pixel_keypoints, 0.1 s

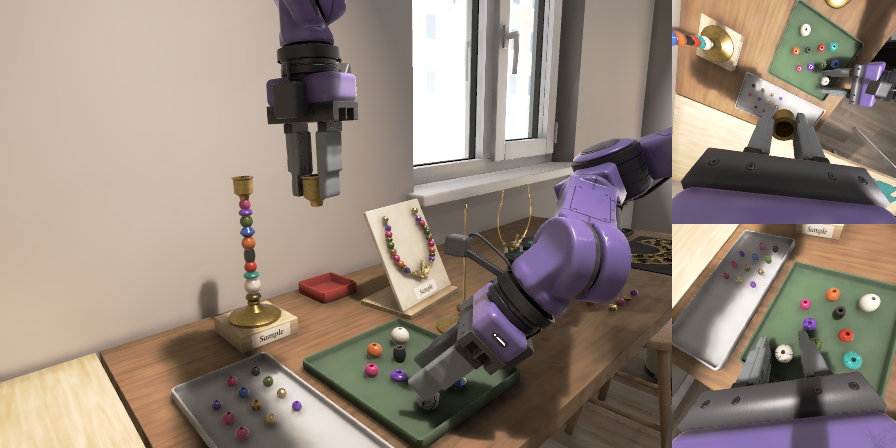R 107 176 508, -64 67 37, 31 -22 93, 41. L -24 -45 508, 4 98 22, 82 9 -57, 30. Base. Camera 332, -5 -98 -22

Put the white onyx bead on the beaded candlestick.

R651581581575686578582652570 L473282501486442518473440484 B500500500
